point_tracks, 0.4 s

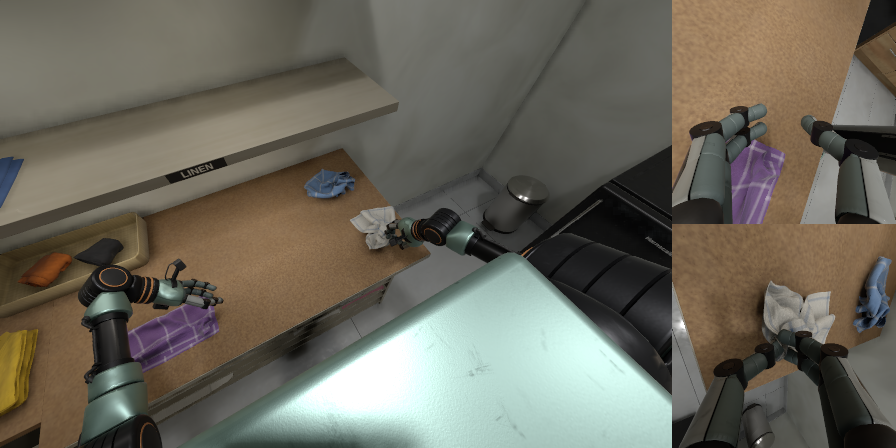R 184 38 831, -30 13 95, -45 -89 -2, 0, tips 0 -7 145, 12 2 145, -12 4 146. L -342 200 704, 58 30 76, 72 26 -65, 37, tips 0 28 145, 12 -27 146, -12 -27 147. Base. Head -28 55. Camera 1586, 0 -57 -82
0: (412.4, 230.8, 0.717)
1: (392.4, 237.3, 0.831)
2: (389.6, 231.8, 0.831)
3: (0.000, -0.007, 0.145)
4: (0.012, 0.002, 0.145)
5: (-0.012, 0.004, 0.146)
10: (165.0, 291.0, 0.613)
11: (216.3, 299.7, 0.686)
12: (208.0, 290.5, 0.723)
13: (0.000, 0.028, 0.145)
14: (0.012, -0.027, 0.146)
15: (-0.012, -0.027, 0.147)
base: (0.000, 0.000, 0.000)
head: (-0.490, 0.961)

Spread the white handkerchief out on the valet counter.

0: (415.8, 230.7, 0.720)
1: (393.7, 237.0, 0.832)
2: (390.8, 231.8, 0.831)
3: (0.000, 0.018, 0.130)
4: (0.012, -0.015, 0.136)
5: (-0.012, -0.014, 0.136)
10: (165.5, 286.0, 0.618)
11: (213.1, 302.2, 0.685)
12: (208.8, 288.2, 0.724)
head: (-0.488, 0.960)
